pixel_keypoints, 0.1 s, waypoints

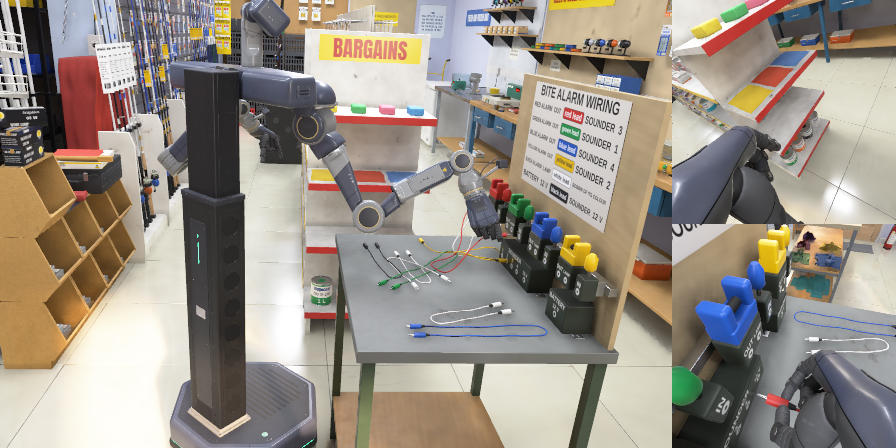R 460 39 1554, 46 74 49, -1 55 -83, 0, tips 18 36 106, 18 56 108, 7 45 63, -10 43 56, -22 42 51. L -249 -259 2143, 18 96 20, -52 26 -81, 72, tips 15 12 123, 15 -106 124, 6 -44 74, -10 -40 66, -21 -39 59. Base. Camera 661, 5 -94 -33

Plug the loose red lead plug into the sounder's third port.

R646490516657530521659539517t501509496i502491495m500500500r499499501l500500500 L429354500428403500443397500t500500500i500500500m500500500r500500500l499500500 B500500500
